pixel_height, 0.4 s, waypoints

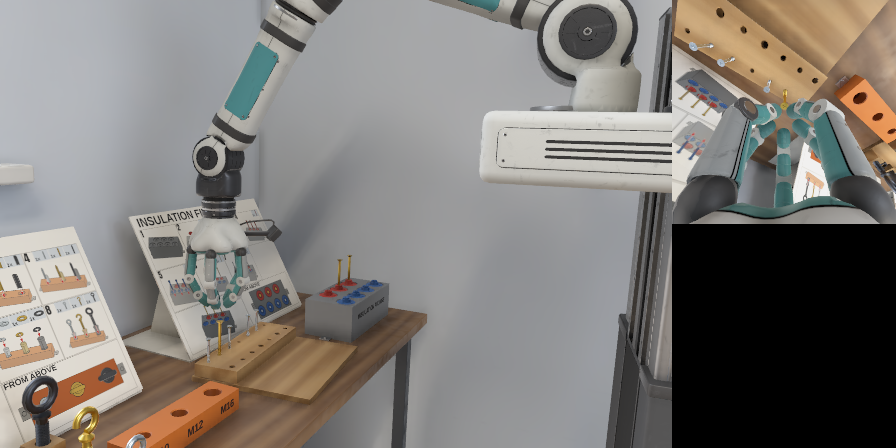R -201 295 979, 0 100 0, -65 0 -76, 22, tips 0 -19 146, 18 -6 147, 11 15 146, -12 15 146, -18 -6 147. Base. Camera 432, 0 15 99, 100 -3 0

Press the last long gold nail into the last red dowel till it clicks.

R220318099500500500501t500500499i501500499m500499499r500500500l500501499 B500500500
